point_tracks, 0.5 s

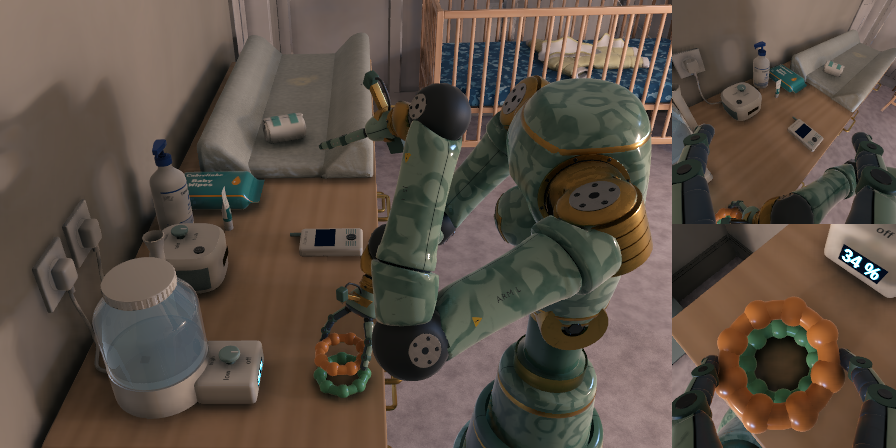R 9 188 960, -42 90 5, -71 -36 60, 73, tips 0 -47 97, 0 37 98. L 24 -123 842, -51 -2 86, 77 -45 45, 83, tips 0 50 96, 0 -49 97. Camera 1602, -3 -83 -55
0: (375.3, 275.9, 0.954)
1: (363.9, 363.0, 0.932)
2: (319.9, 333.3, 0.988)
3: (0.000, -0.047, 0.097)
4: (0.000, 0.037, 0.098)
10: (409.2, 119.0, 0.739)
11: (382.4, 115.0, 0.865)
12: (323.1, 145.2, 0.819)
13: (0.000, 0.050, 0.096)
14: (0.000, -0.049, 0.097)

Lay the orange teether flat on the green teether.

0: (376.1, 289.1, 0.968)
1: (361.0, 372.6, 0.950)
2: (324.5, 347.6, 0.997)
3: (0.000, -0.032, 0.100)
4: (0.000, 0.015, 0.097)
10: (409.1, 119.1, 0.739)
11: (382.2, 115.1, 0.865)
12: (322.9, 145.2, 0.819)
